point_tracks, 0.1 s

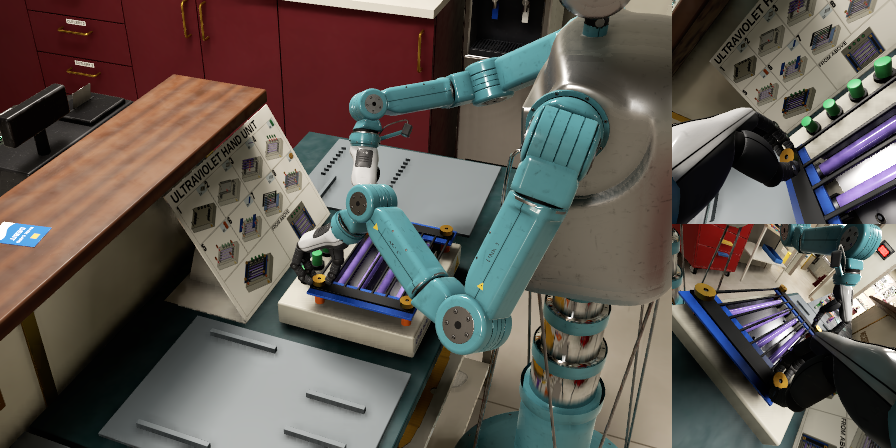R 66 -28 1748, 2 82 57, -19 56 -80, 18, tips 14 31 124, 23 64 125, 6 64 124. L -29 102 1557, 2 83 55, 95 15 -27, 17, tips 17 -33 123, 24 -64 125, 6 -66 124. Base. Camera 1070, -2 -83 -56
0: (366.1, 161.1, 1.679)
1: (367.6, 204.9, 1.763)
2: (364.6, 214.7, 1.732)
3: (0.014, 0.031, 0.124)
4: (0.023, 0.064, 0.125)
5: (0.006, 0.064, 0.124)
10: (317.6, 224.4, 1.491)
11: (329.1, 278.4, 1.552)
12: (310.7, 275.2, 1.562)
13: (0.017, -0.033, 0.123)
14: (0.024, -0.064, 0.125)
15: (0.006, -0.066, 0.124)
base: (0.000, 0.000, 0.000)

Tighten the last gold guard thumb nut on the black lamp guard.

0: (367.1, 161.5, 1.678)
1: (370.2, 207.9, 1.753)
2: (363.4, 212.6, 1.739)
3: (0.017, 0.052, 0.117)
4: (0.022, 0.054, 0.122)
5: (0.006, 0.055, 0.121)
10: (317.4, 224.4, 1.488)
11: (323.3, 279.2, 1.549)
12: (315.5, 274.1, 1.562)
13: (0.017, -0.054, 0.115)
14: (0.023, -0.054, 0.121)
15: (0.005, -0.055, 0.120)
